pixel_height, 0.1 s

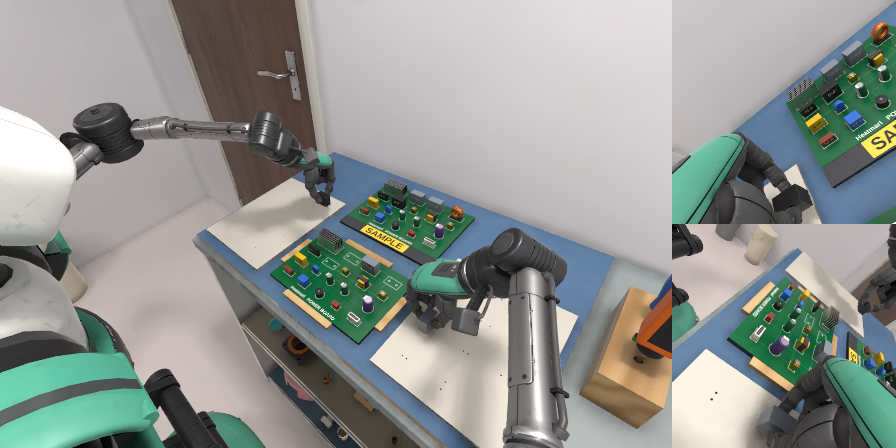R 107 500 328, 1 100 -1, -72 1 69, 3, tips 15 35 124, 16 63 125, 6 44 71, -10 40 63, -21 39 57. L -78 457 648, -1 100 0, -68 -1 -73, 4, tips 15 -34 124, 16 -60 125, 6 -45 63, -10 -43 55, -22 -41 51. Base. Camera 551, -6 64 76, 100 10 0

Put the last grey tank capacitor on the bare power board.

R429311070500500500497t501512496i502488497m500500498r500500498l500500498 L323209099501500500496t502487496i502511497m500501500r500500500l500500500 B500500500
